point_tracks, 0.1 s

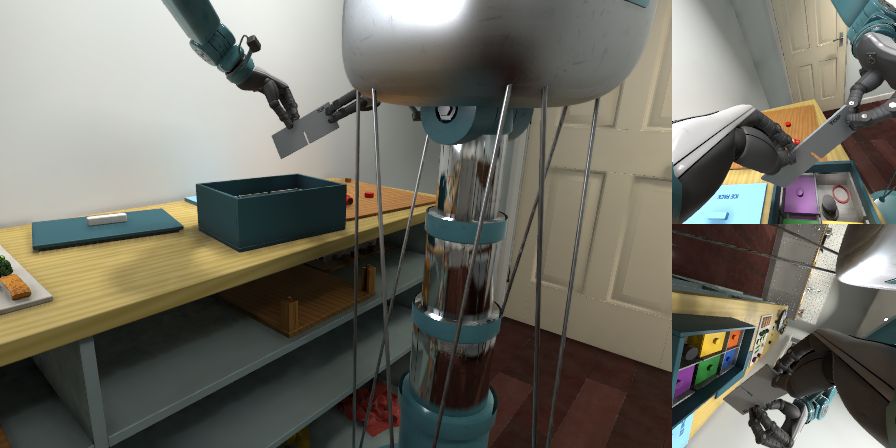R -5 -229 897, -85 35 40, -36 19 -91, 0, tips 16 42 124, 24 54 125, 7 53 125. L -101 -224 948, 44 89 12, -43 33 -84, 0, tips 15 -41 123, 24 -53 125, 7 -53 124. Base. Camera 1068, 2 -96 -27
0: (383.9, 86.5, 0.848)
1: (334.5, 114.0, 0.906)
2: (331.0, 113.6, 0.887)
3: (0.016, 0.042, 0.124)
4: (0.024, 0.054, 0.125)
5: (0.007, 0.053, 0.125)
10: (264.6, 71.4, 0.934)
11: (287.0, 122.6, 0.940)
12: (291.7, 121.5, 0.957)
13: (0.015, -0.041, 0.123)
14: (0.024, -0.053, 0.125)
15: (0.007, -0.053, 0.124)
base: (0.000, 0.000, 0.000)

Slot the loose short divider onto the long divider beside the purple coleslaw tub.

0: (384.1, 86.5, 0.848)
1: (334.7, 114.0, 0.906)
2: (331.2, 113.6, 0.887)
3: (0.019, 0.068, 0.111)
4: (0.020, 0.039, 0.119)
5: (0.005, 0.040, 0.118)
10: (264.5, 71.5, 0.934)
11: (286.9, 122.7, 0.940)
12: (291.6, 121.5, 0.957)
13: (0.024, -0.087, 0.090)
14: (0.017, -0.027, 0.110)
15: (0.004, -0.029, 0.108)
